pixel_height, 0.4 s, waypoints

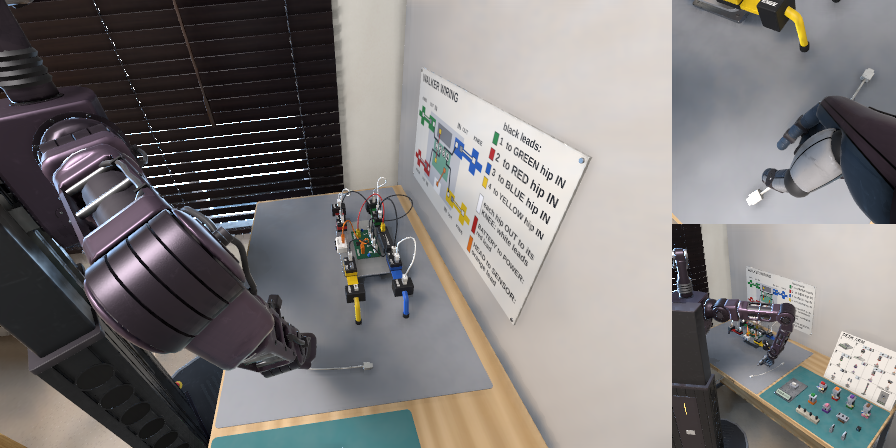R -148 577 366, -62 66 43, 79 54 29, 13, tips 13 21 104, 13 58 106, 5 36 63, -8 34 55, -17 33 50. Base. Camera 646, -5 60 80, 100 8 0

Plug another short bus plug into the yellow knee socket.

R284340064524455480501t500500500i500500500m500500499r500500499l500500500 B500500500
